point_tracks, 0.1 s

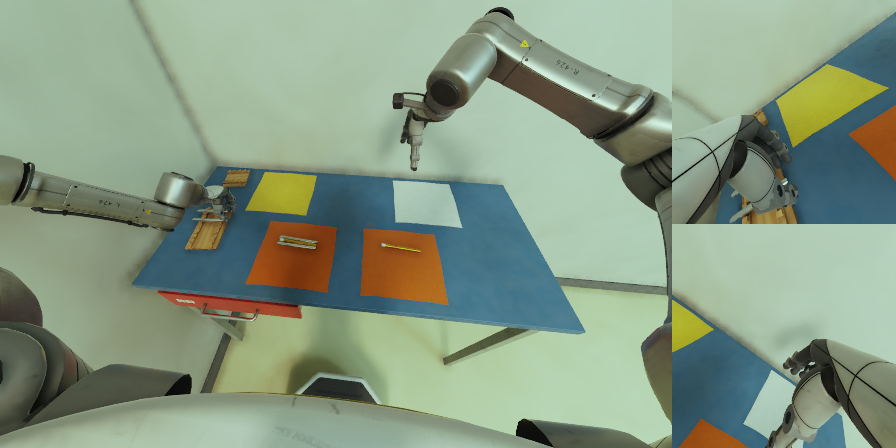R 190 -190 584, 0 64 77, 11 -76 64, 104, tips 9 -10 133, 25 112 135, 6 113 135, -11 113 131. L -377 -36 787, 0 65 76, -4 76 -65, 30, tips 15 -28 134, 25 -73 135, 6 -75 135, -11 -73 131. Base. Head 6 50. Camera 794, 0 -64 -77
0: (421.5, 101.7, 0.492)
1: (410.4, 164.4, 0.545)
2: (405.6, 137.9, 0.624)
3: (0.009, -0.010, 0.133)
4: (0.025, 0.112, 0.135)
5: (0.006, 0.113, 0.135)
6: (-0.011, 0.113, 0.131)
10: (213.5, 186.4, 0.696)
11: (225.1, 218.1, 0.771)
12: (230.1, 207.7, 0.803)
13: (0.015, -0.028, 0.134)
14: (0.025, -0.073, 0.135)
15: (0.006, -0.075, 0.135)
16: (-0.011, -0.073, 0.131)
base: (0.000, 0.000, 0.000)
head: (0.106, 0.874)

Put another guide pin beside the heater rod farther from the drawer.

0: (421.4, 102.0, 0.493)
1: (410.3, 164.7, 0.545)
2: (405.5, 138.1, 0.624)
10: (203.1, 184.4, 0.703)
11: (215.7, 215.5, 0.780)
12: (220.4, 206.2, 0.809)
13: (0.015, -0.029, 0.134)
14: (0.025, -0.071, 0.135)
15: (0.007, -0.073, 0.135)
16: (-0.011, -0.071, 0.131)
head: (0.107, 0.874)
